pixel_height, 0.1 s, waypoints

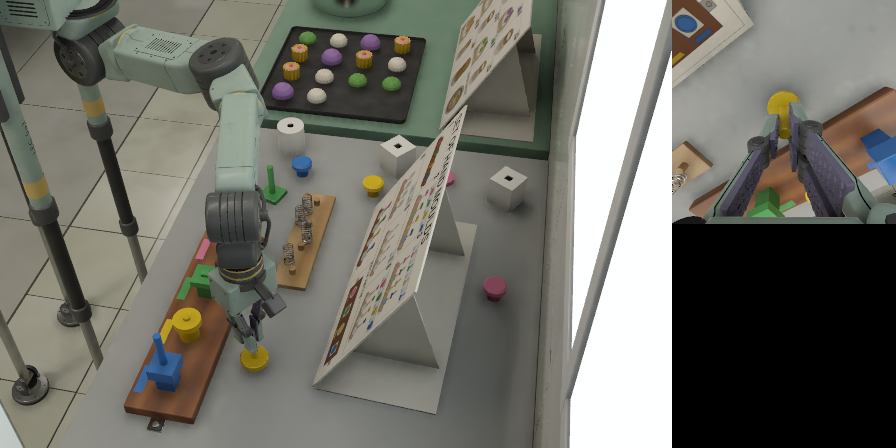R -154 1008 815, 0 100 0, -74 0 -67, 9. Base. Camera 1081, -2 69 72, 100 2 0

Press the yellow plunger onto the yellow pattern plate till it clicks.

R231305128500515500491 B500500500
